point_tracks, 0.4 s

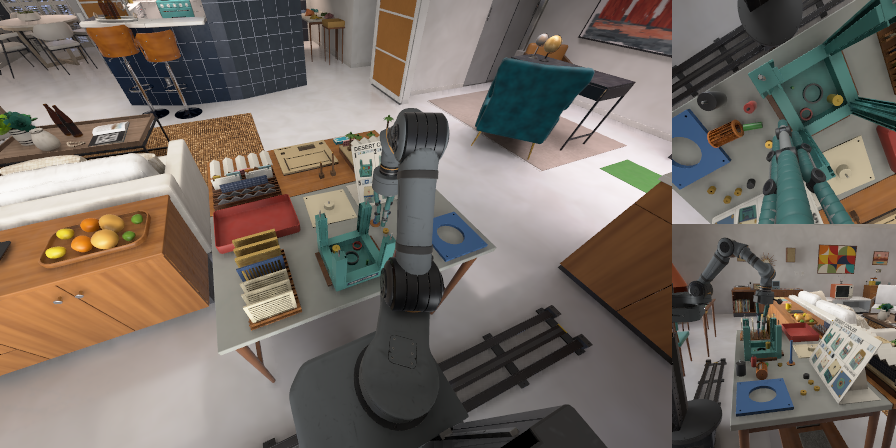R 168 -14 885, 1 75 66, -82 38 -42, 18. Base. Camera 853, 0 -67 -74
0: (385.5, 191.6, 0.806)
1: (385.0, 217.4, 0.893)
2: (377.3, 221.2, 0.877)
base: (0.000, 0.000, 0.000)

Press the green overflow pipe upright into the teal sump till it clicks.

0: (386.0, 191.6, 0.805)
1: (389.6, 213.2, 0.902)
2: (380.9, 222.4, 0.875)
